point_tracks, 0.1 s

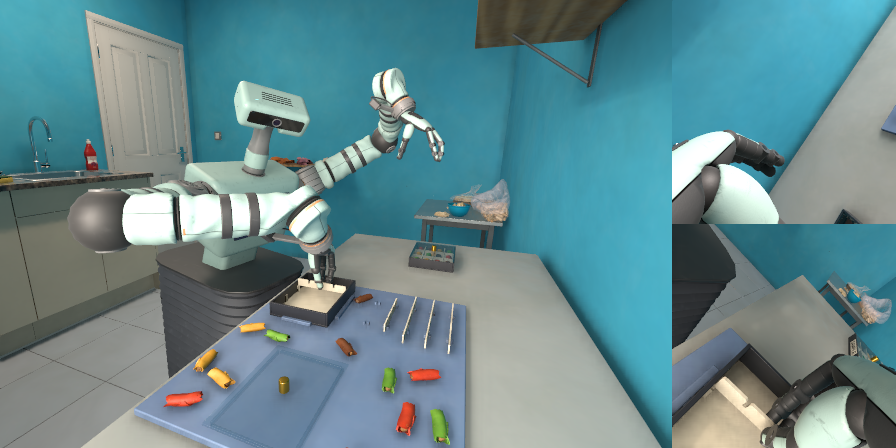R -30 125 693, -2 97 26, 40 -23 89, 0, tips 13 34 104, 18 45 105, 3 46 105. L 208 -171 830, -2 97 24, -82 -15 55, 81, tips 13 10 103, 18 -89 104, 3 -90 105. Camera 329, 2 -97 -24
0: (321.2, 227.7, 0.662)
1: (318.7, 283.9, 0.685)
2: (322.8, 280.2, 0.702)
3: (0.013, 0.034, 0.104)
4: (0.018, 0.045, 0.105)
5: (0.003, 0.046, 0.105)
10: (420.9, 105.6, 0.801)
11: (398.7, 154.9, 0.857)
12: (436.8, 156.3, 0.802)
13: (0.013, 0.010, 0.103)
14: (0.018, -0.089, 0.104)
15: (0.003, -0.090, 0.105)

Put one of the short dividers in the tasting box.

0: (321.1, 229.3, 0.663)
1: (318.5, 285.5, 0.685)
2: (322.6, 281.8, 0.703)
3: (0.013, 0.038, 0.102)
4: (0.017, 0.042, 0.104)
5: (0.003, 0.045, 0.104)
10: (421.0, 105.6, 0.801)
11: (398.8, 154.9, 0.857)
12: (437.0, 156.3, 0.802)
